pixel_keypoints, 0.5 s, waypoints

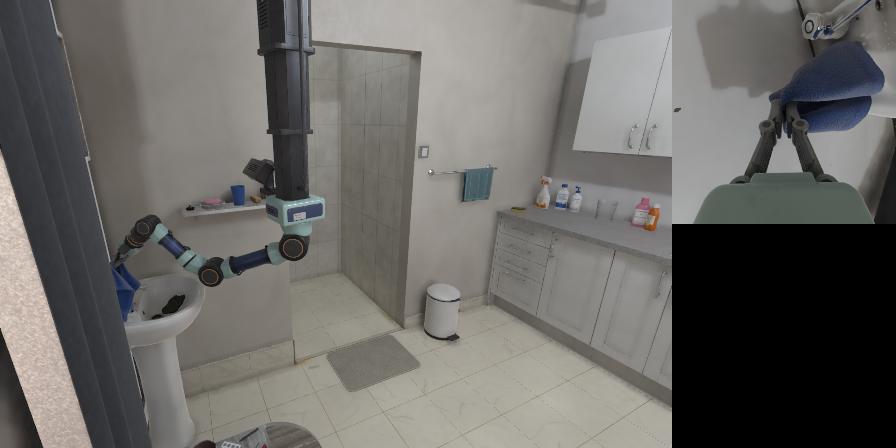R -896 157 1330, -72 65 25, 70 70 18, 4. Base. Camera 1630, 0 -95 -30

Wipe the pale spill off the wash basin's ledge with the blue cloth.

R301561521283586522286589520 B500500500
